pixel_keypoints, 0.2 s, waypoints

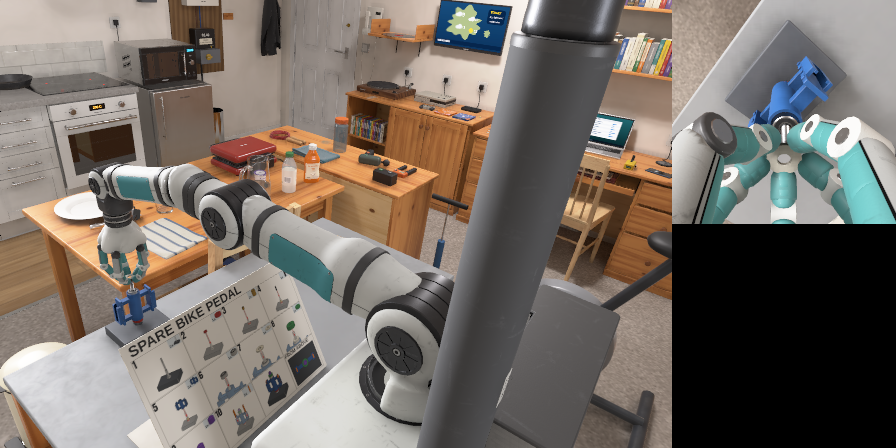R -506 125 1124, -6 87 49, 61 42 -67, 19, tips 0 -17 146, 16 -5 147, 10 14 147, -10 14 146, -16 -6 147. Base. Camera 1721, 7 -88 -47

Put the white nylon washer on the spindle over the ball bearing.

R287514504293573498296581507t500505498i492502496m495494497r505494497l508502496 B500500500
